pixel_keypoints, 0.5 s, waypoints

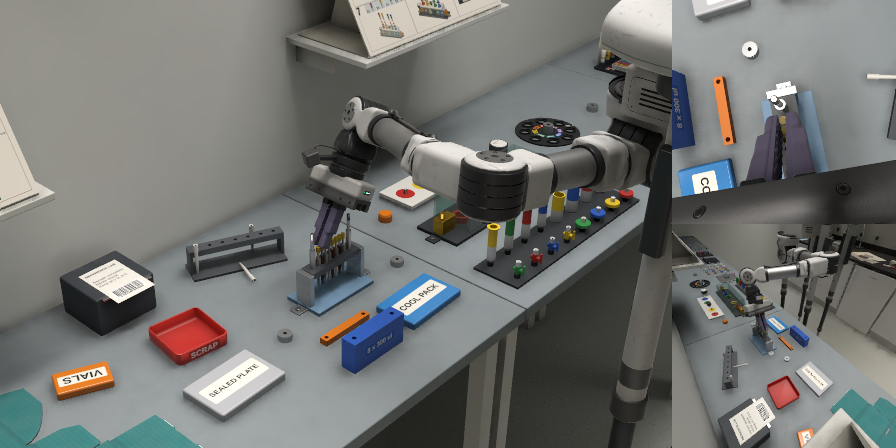R -25 27 1757, -34 93 13, -73 -35 59, 6. Base. Camera 1038, 0 -86 -51

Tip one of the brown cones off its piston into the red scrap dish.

R508406492489506494480499492
